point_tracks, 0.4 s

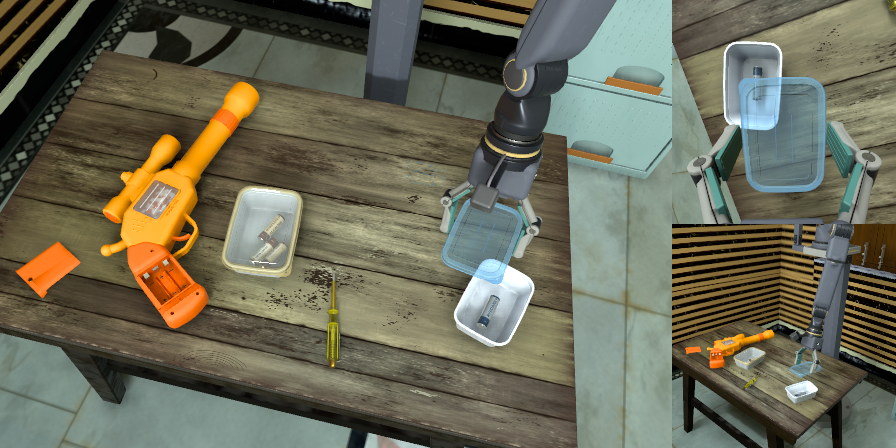R 191 17 727, -8 77 63, -90 -33 30, 84. Camera 716, 2 -52 -85
0: (506.0, 158.0, 0.652)
1: (520.8, 249.5, 0.712)
2: (443.4, 222.7, 0.743)

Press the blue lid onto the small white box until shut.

0: (553.1, 198.7, 0.632)
1: (546.0, 292.8, 0.692)
2: (473.9, 255.3, 0.718)
